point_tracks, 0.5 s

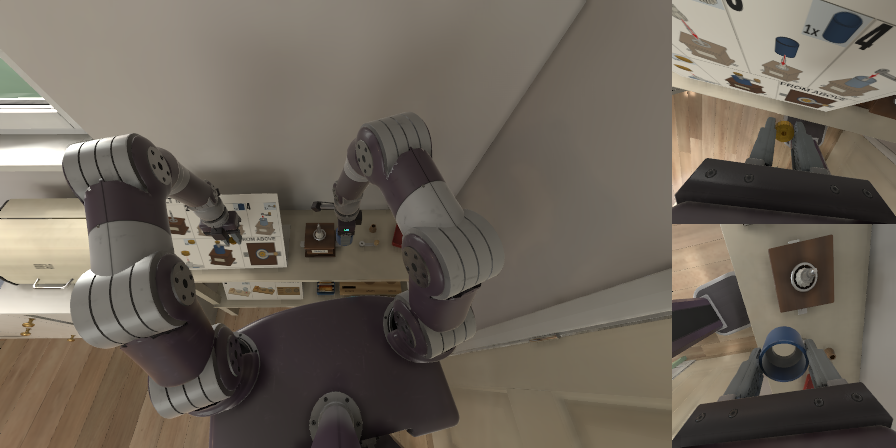R 30 30 818, 0 51 86, -1 -86 51, 57. L -325 49 786, 0 53 85, 100 -8 5, 25. Camera 1701, 0 -52 -85
0: (345.4, 212.1, 0.716)
1: (344.4, 242.8, 0.799)
2: (343.8, 222.2, 0.838)
10: (216.6, 217.7, 0.684)
11: (239.4, 237.8, 0.787)
12: (224.8, 239.0, 0.785)

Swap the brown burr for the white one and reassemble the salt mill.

0: (316.1, 194.0, 0.728)
1: (318.1, 224.9, 0.813)
2: (318.7, 208.0, 0.848)
10: (216.5, 217.6, 0.684)
11: (235.3, 238.0, 0.787)
12: (228.8, 238.5, 0.786)
